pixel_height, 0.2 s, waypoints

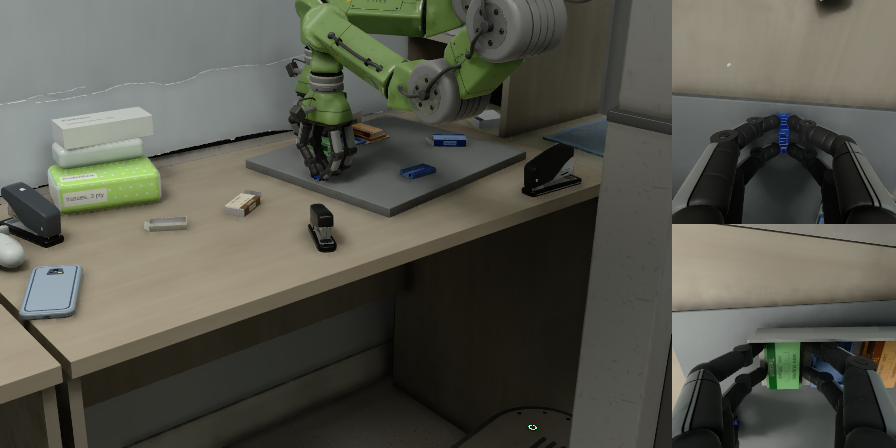R -27 584 1805, 0 100 0, 70 0 72, 42, tips 18 -30 146, 18 29 146, -18 29 147, -18 -29 146. L -14 592 1646, 0 100 0, -77 0 64, 6, tips 18 11 147, 18 -12 146, -18 -11 146, -18 11 146. Base. Camera 625, 0 39 92, 100 -1 0

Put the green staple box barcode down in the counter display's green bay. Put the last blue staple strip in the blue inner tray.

R319136042500500500501t500500500i500501501m500501500r500499500 L325170030500500500494t500495498i500508497m500508497r500492497 B500500500
